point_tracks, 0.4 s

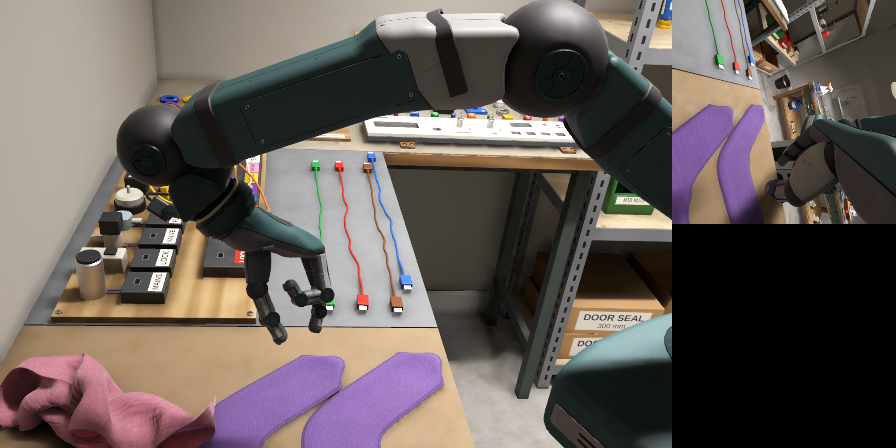R -41 108 701, 15 98 11, 88 -19 44, 14, tips 15 26 125, 15 67 125, 6 44 74. Base. Camera 608, 6 -87 -49
0: (278.0, 213.7, 0.688)
1: (281.6, 328.4, 0.694)
2: (310.6, 320.2, 0.709)
3: (0.015, 0.026, 0.125)
4: (0.015, 0.067, 0.125)
5: (0.006, 0.044, 0.074)
base: (0.000, 0.000, 0.000)

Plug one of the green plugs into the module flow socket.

0: (278.5, 211.7, 0.691)
1: (281.6, 326.0, 0.696)
2: (310.8, 318.0, 0.711)
4: (0.015, 0.068, 0.126)
base: (0.000, 0.000, -0.198)
